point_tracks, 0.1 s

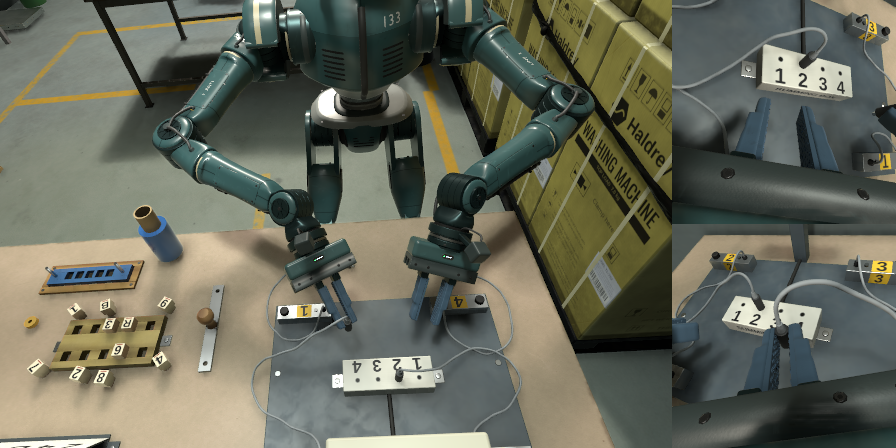R 15 156 646, 44 89 -13, -88 40 -24, 11. L 150 151 656, -25 96 13, -97 -24 -5, 27. Base. Camera 1493, -9 -65 -76
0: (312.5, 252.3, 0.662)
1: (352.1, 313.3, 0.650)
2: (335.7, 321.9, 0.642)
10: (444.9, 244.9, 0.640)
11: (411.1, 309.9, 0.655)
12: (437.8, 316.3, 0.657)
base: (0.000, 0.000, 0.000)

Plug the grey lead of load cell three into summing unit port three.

0: (327.7, 254.4, 0.668)
1: (364.5, 316.4, 0.654)
2: (353.9, 322.0, 0.649)
10: (449.3, 233.8, 0.632)
11: (416.7, 299.1, 0.656)
12: (442.5, 303.0, 0.663)
